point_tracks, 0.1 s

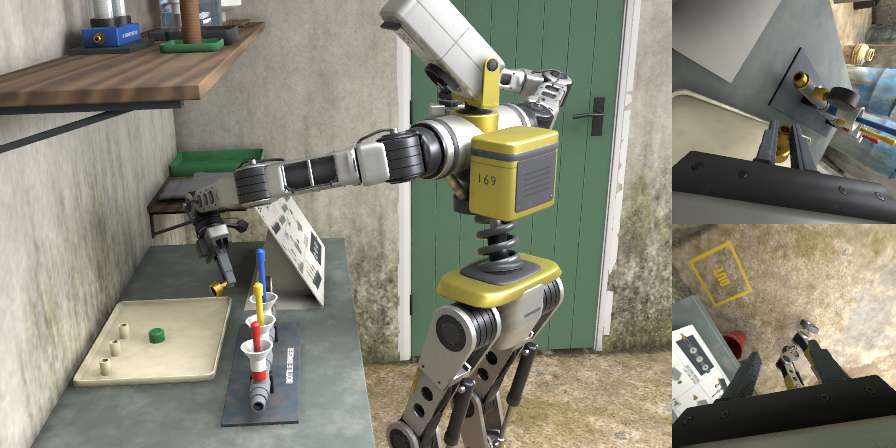R 311 -207 1983, 3 95 31, 100 0 -10, 66. L -246 132 1679, 37 88 -30, 29 -42 -86, 17. Base. Camera 1529, -3 -95 -32
0: (449.8, 103.3, 1.945)
1: (433.1, 147.5, 1.987)
2: (464.9, 147.1, 1.979)
10: (211.8, 234.3, 1.715)
11: (229.8, 277.3, 1.663)
12: (227.1, 282.9, 1.695)
base: (0.000, 0.000, 0.000)

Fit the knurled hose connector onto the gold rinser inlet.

0: (449.8, 103.2, 1.945)
1: (433.1, 147.4, 1.987)
2: (464.9, 147.1, 1.979)
10: (214.6, 236.0, 1.723)
11: (238.2, 278.5, 1.689)
12: (234.7, 282.0, 1.704)
